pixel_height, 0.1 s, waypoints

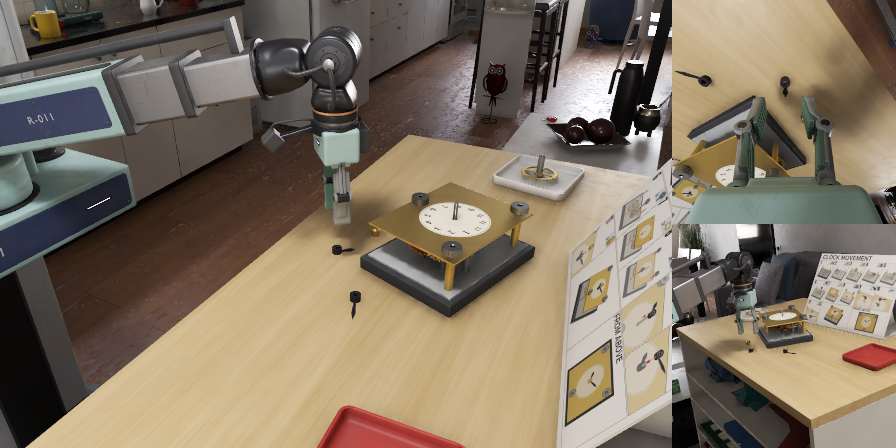R -4 406 761, 0 100 0, -25 0 97, 42. Base. Camera 489, -1 50 87, 100 1 0

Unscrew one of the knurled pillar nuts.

R362197115500500500500 B500500500
